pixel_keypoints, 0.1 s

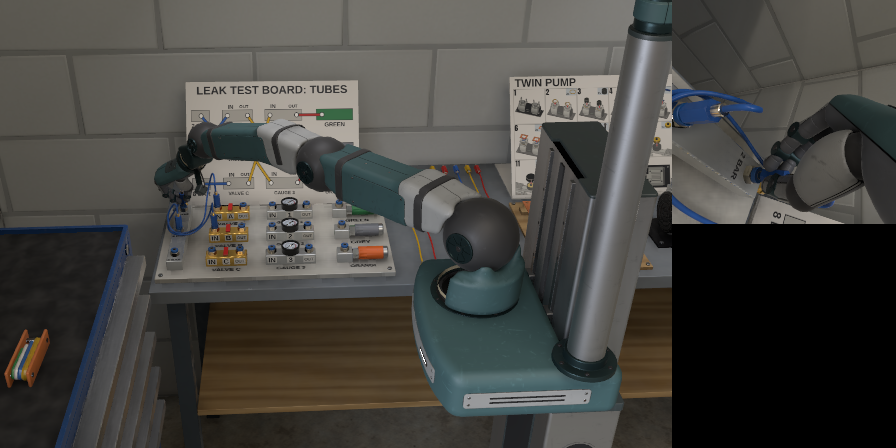R -357 -62 1883, 13 51 85, -98 -7 18, 3, tips 15 36 124, 24 52 124, 7 57 125. Base. Camera 1797, 0 -86 -52

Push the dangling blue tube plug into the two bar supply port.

R330418502349462502343462501t501523491i499496499m498484492 B500500500
